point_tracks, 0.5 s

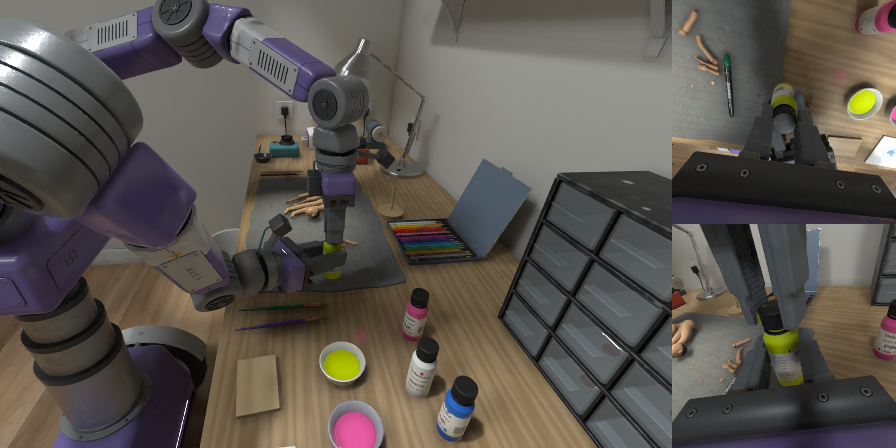R -6 55 610, 78 -13 62, 60 43 -67, 34. L -5 14 585, -4 86 51, 15 51 -85, 27. Camera 464, 4 -86 -51
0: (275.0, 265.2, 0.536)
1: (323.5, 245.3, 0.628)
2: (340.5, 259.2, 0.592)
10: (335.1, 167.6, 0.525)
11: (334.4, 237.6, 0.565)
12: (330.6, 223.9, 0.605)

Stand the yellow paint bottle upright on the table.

0: (274.9, 264.9, 0.536)
1: (328.4, 249.0, 0.617)
2: (335.1, 254.5, 0.602)
10: (334.9, 168.9, 0.526)
11: (330.7, 234.2, 0.578)
12: (334.1, 228.7, 0.595)
